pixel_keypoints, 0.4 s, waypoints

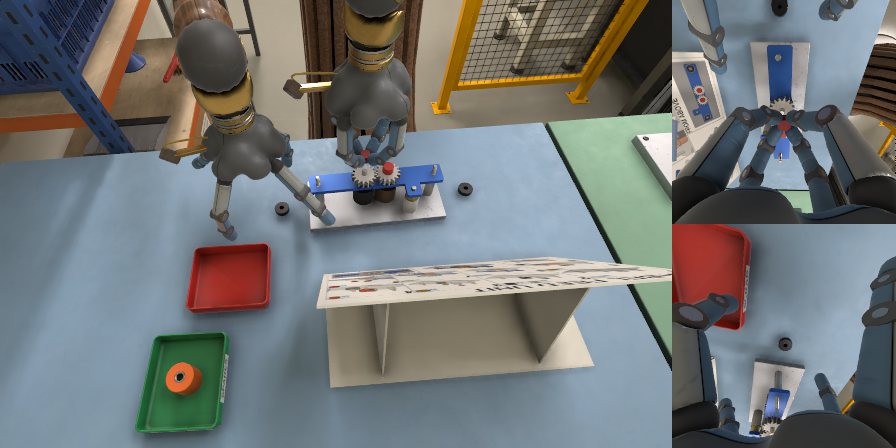R -142 -56 687, 3 52 85, 47 -76 45, 165, tips 0 -93 179, 143 0 161, 0 91 179, -146 0 157. L 52 -126 646, 3 53 85, -77 -53 36, 14, tips 0 18 178, 17 0 178, 0 -16 178, -17 0 178. Base. Camera 630, -3 -52 -85

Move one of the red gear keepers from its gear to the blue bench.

R409388501397508504449407498t500501500i503500497m500494500r500500500 L526286603521362584529369593t500484490i475500484m501525484r525500484 B500499500
